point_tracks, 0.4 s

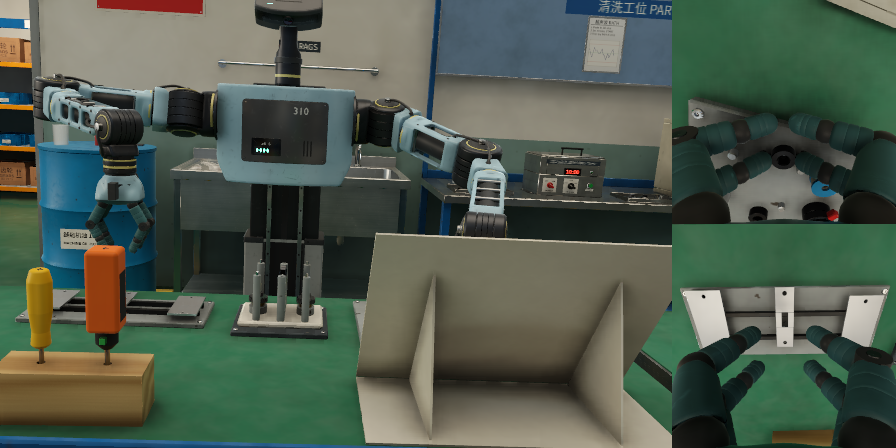R -411 37 1191, -5 98 20, 100 4 4, 39, tips 18 -28 131, 19 27 131, -19 27 131, -19 -27 131. L 236 230 1077, -5 98 19, -95 1 -32, 7, tips 19 11 109, 19 -13 109, -19 -18 108, -19 17 108. Base. Camera 415, 5 -98 -19
0: (119.2, 180.0, 1.167)
1: (105.0, 241.5, 1.190)
2: (136.0, 242.7, 1.192)
3: (0.018, -0.028, 0.131)
4: (0.019, 0.027, 0.131)
5: (-0.019, 0.027, 0.131)
6: (-0.019, -0.027, 0.131)
10: (477.5, 289.1, 1.054)
11: (464.1, 356.2, 1.072)
12: (477.9, 354.9, 1.081)
13: (0.019, 0.011, 0.109)
14: (0.019, -0.013, 0.109)
15: (-0.019, -0.018, 0.108)
16: (-0.019, 0.017, 0.108)
base: (0.000, 0.000, 0.000)

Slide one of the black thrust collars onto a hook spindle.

0: (119.4, 179.9, 1.167)
1: (105.0, 241.5, 1.189)
2: (136.3, 242.7, 1.192)
3: (0.019, -0.028, 0.131)
4: (0.019, 0.028, 0.131)
5: (-0.019, 0.028, 0.131)
10: (477.3, 290.9, 1.055)
11: (465.7, 357.8, 1.075)
12: (475.8, 356.8, 1.081)
13: (0.019, 0.004, 0.110)
14: (0.019, -0.006, 0.109)
15: (-0.019, -0.019, 0.110)
16: (-0.019, 0.019, 0.110)
